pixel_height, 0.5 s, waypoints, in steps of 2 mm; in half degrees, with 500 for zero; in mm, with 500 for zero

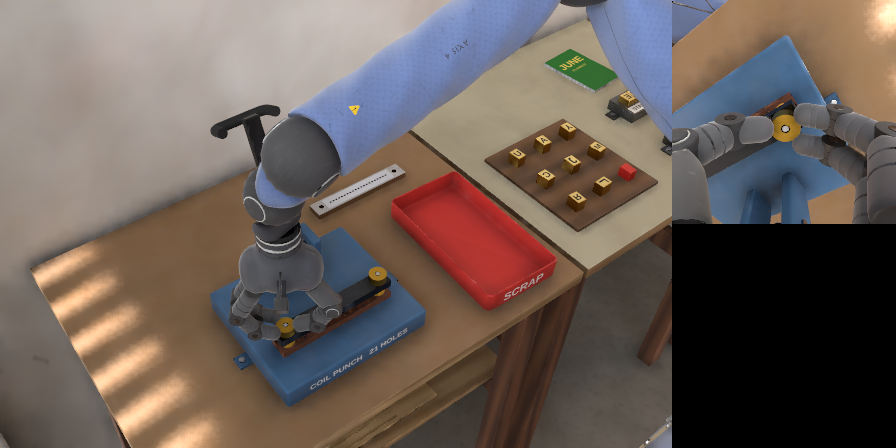R -79 896 682, 0 100 -1, -100 0 0, 17, tips 0 -21 157, 15 18 160, -15 19 160. Camera 1779, -1 71 71, 100 1 0

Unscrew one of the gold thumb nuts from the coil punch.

R285327441500383501485t500508497i500494497m500492496
